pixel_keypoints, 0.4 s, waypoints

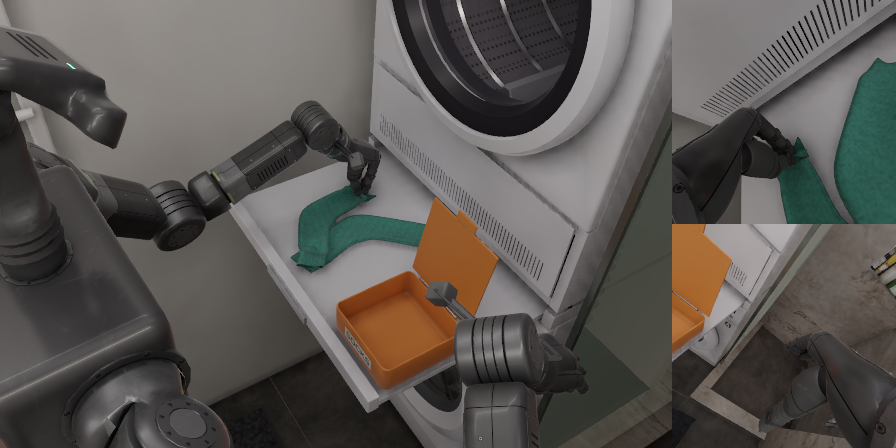R 232 213 833, -1 71 70, 82 -39 41, 96, tips 15 -12 123, 21 106 124, 4 106 125, -13 107 122, -28 104 102. L 53 -75 1379, -1 71 70, -80 41 -43, 0, tips 15 -38 125, 22 -51 126, 7 -50 126, -13 -47 121, -28 -49 109. Base. Camera 932, 1 -71 -70

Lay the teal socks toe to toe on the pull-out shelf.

R705666500 L525347451517424454528417455t505461479i497524488m498510494r500500500l501499500 B500500500
